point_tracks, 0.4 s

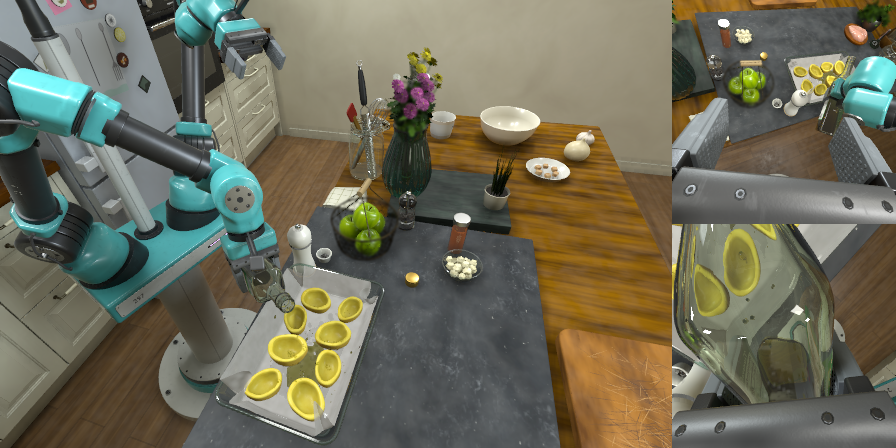R -159 107 734, 10 87 48, -85 33 -42, 62. L -164 -347 779, 60 79 -13, -70 43 -57, 94. Camera 674, -5 -75 -66
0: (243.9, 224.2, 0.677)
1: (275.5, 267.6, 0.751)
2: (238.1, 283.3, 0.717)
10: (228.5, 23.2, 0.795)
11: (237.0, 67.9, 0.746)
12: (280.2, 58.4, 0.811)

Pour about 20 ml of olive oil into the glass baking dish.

0: (249.2, 229.4, 0.669)
1: (276.6, 264.4, 0.762)
2: (245.2, 279.9, 0.734)
10: (228.5, 23.2, 0.795)
11: (237.0, 67.8, 0.746)
12: (280.2, 58.4, 0.811)
